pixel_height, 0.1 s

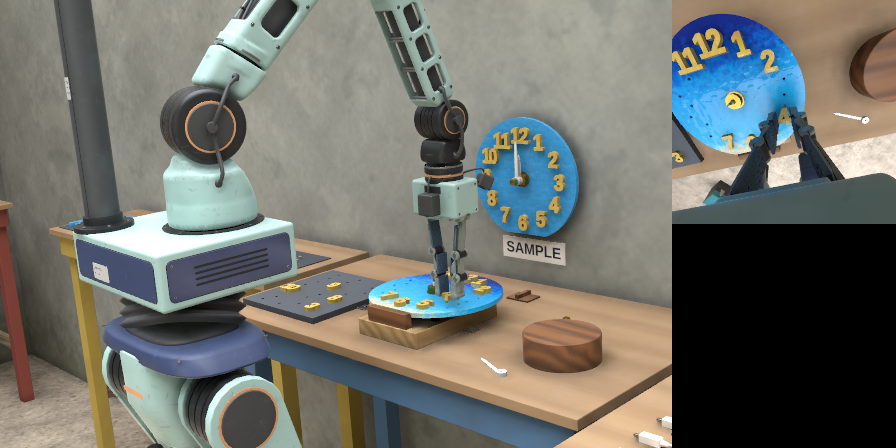R 157 442 1464, 0 100 0, 67 0 -74, 21. Base. Camera 535, -2 21 98, 100 8 0

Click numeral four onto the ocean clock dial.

R449286088500499500479 B500500500
